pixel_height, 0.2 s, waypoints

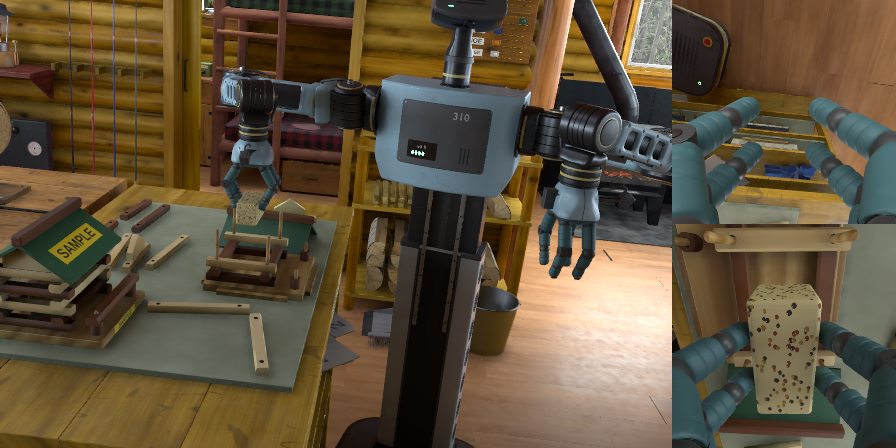R -144 446 1361, 0 100 0, -100 0 9, 39, tips 19 -27 130, 19 28 131, -19 28 131, -19 -27 131. L 393 393 996, 0 100 0, 2 0 -100, 32, tips 19 24 131, 19 -24 131, -19 -24 131, -19 24 131. Base. Camera 629, 3 34 94, 100 -8 0

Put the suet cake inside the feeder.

R250224127500501500485t500503499i500495498m500495499r500506499 L560263236500500500499t500500500i500500499m500500500r500499499 B500500500
